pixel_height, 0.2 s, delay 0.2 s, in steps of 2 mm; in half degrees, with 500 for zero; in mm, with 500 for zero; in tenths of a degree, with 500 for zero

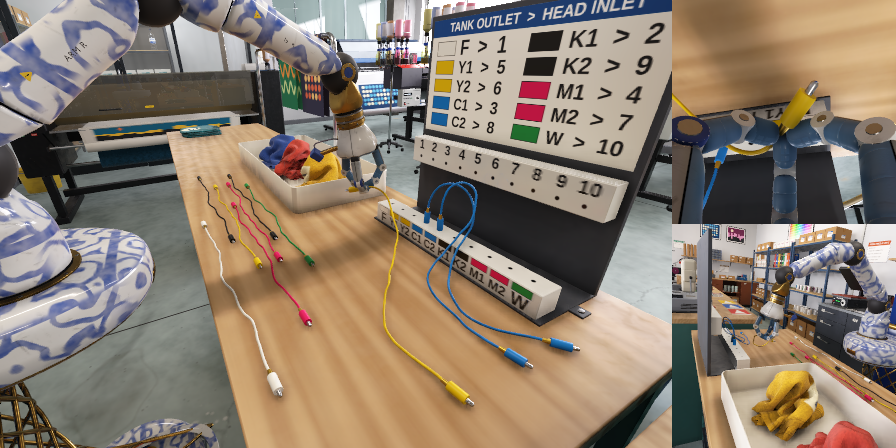R 64 259 713, 23 97 6, 23 -12 97, 1, tips 0 -13 132, 9 6 131, -1 2 132. Base. Camera 1190, -1 44 90, 100 3 0

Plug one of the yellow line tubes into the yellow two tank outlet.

R400182475498457452499t500506496i494496496m507495493 B500500500
